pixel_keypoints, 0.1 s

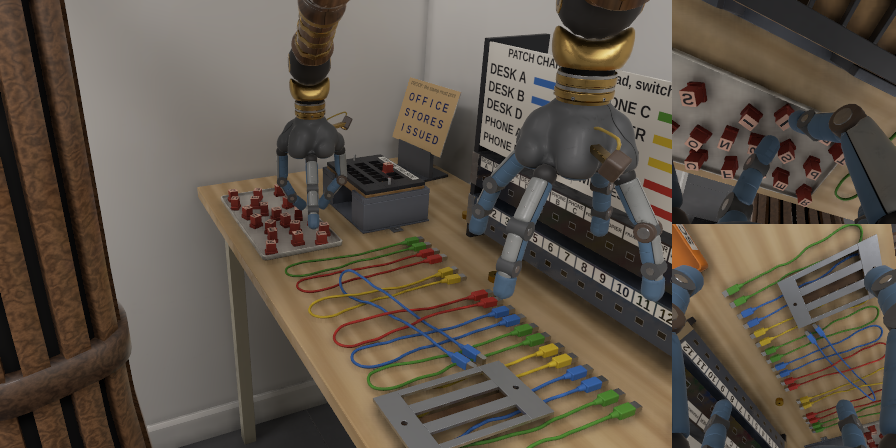R 259 32 727, 0 91 42, -69 -31 66, 195, tips 0 -110 179, 109 0 179, 0 109 179, -109 0 179. L -50 -47 1280, 0 91 42, 100 -3 5, 21, tips 0 20 179, 146 0 157, 0 -20 179, -146 0 158. Camera 550, 0 -91 -42

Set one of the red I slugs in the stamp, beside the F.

R735393500811589500642497500t500500500m500500500 L474382500484465500467466501t500500500i500500500m500500500r500500500
